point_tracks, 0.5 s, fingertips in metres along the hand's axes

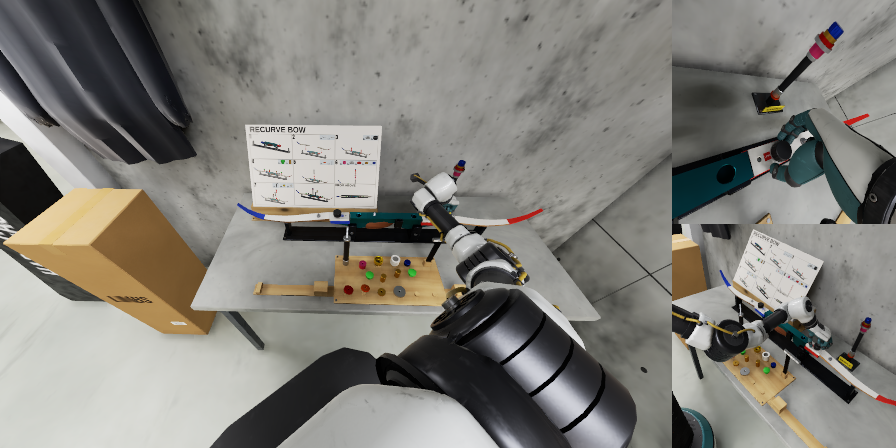R 392 -39 886, 0 69 73, 74 -49 46, 37, tips 15 21 125, 23 72 125, 6 73 125, -10 40 64, -22 39 59. Base. Head -34 47. Camera 756, 0 -68 -73
0: (444.8, 188.9, 0.798)
1: (430.2, 216.5, 0.873)
2: (438.0, 209.7, 0.899)
3 thumb: (0.015, 0.021, 0.125)
4 index: (0.023, 0.072, 0.125)
5 middle: (0.006, 0.073, 0.125)
6 ring: (-0.010, 0.040, 0.064)
7 little: (-0.022, 0.039, 0.059)
base: (0.000, 0.000, 0.000)
head: (-0.601, 0.820)

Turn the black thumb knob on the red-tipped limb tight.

0: (445.3, 188.9, 0.797)
1: (433.4, 216.7, 0.871)
2: (435.7, 209.5, 0.899)
3 thumb: (0.015, 0.027, 0.124)
4 index: (0.023, 0.067, 0.125)
5 middle: (0.006, 0.067, 0.125)
6 ring: (-0.010, 0.040, 0.066)
7 little: (-0.021, 0.039, 0.059)
